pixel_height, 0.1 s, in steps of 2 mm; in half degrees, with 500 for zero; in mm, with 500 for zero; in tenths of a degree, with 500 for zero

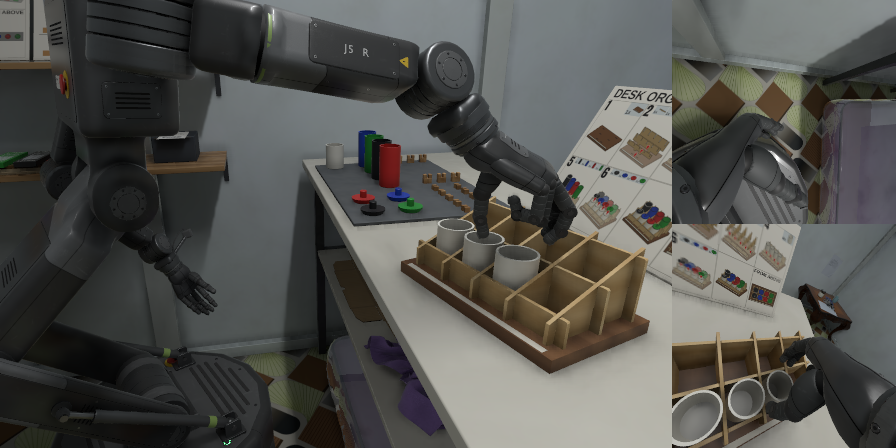R 231 216 559, 9 99 13, 96 -5 -27, 64, tips 15 7 124, 24 86 125, 7 87 125, -10 40 66, -22 39 59. L -375 681 1219, 81 48 -32, 22 -77 -60, 96, tips 15 12 123, 21 -106 124, 4 -106 125, -13 -107 122, -28 -104 102. Base. Camera 1091, 0 34 94, 100 1 0

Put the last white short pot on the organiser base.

R489206443500490500505t500497500i500503500m499501500r500500500l501501499 L212297205t500500500i500500500m500500500 B500500500
